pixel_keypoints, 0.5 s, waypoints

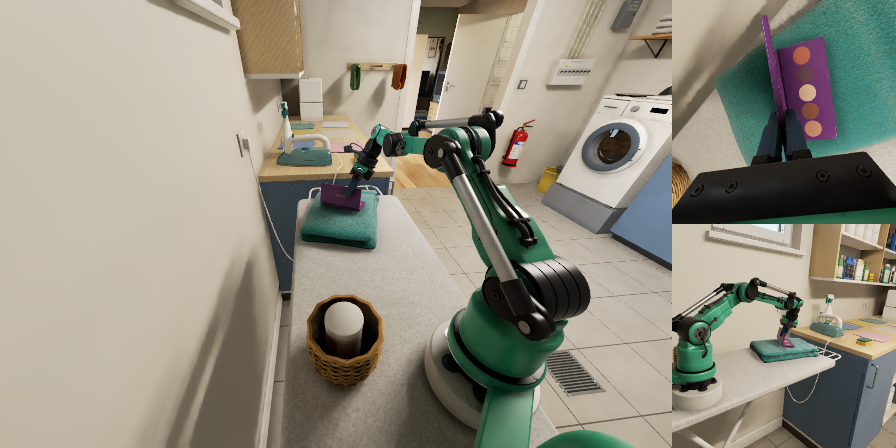R 40 -94 689, -42 77 48, 40 -32 86, 5. Camera 1288, 0 -83 -56

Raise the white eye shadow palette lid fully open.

R526403427510456489512451474
